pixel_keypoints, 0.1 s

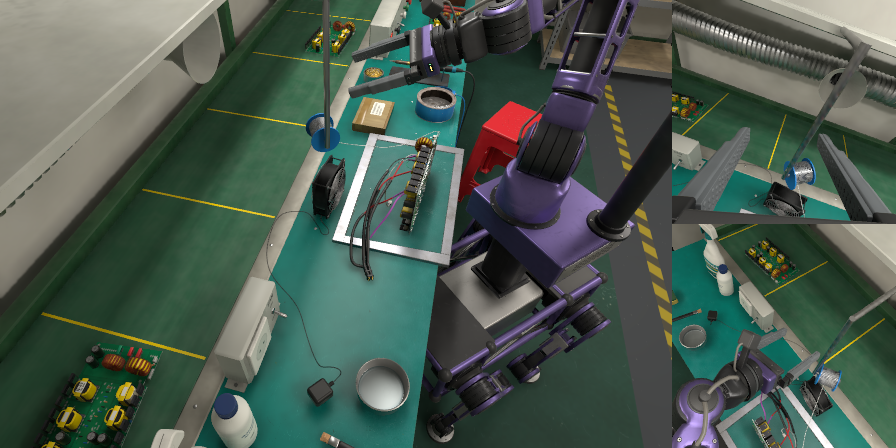R 38 -263 759, -90 15 41, 8 -86 50, 80. Camera 840, 1 -66 -75

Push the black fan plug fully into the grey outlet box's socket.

R591288481522350495525283484
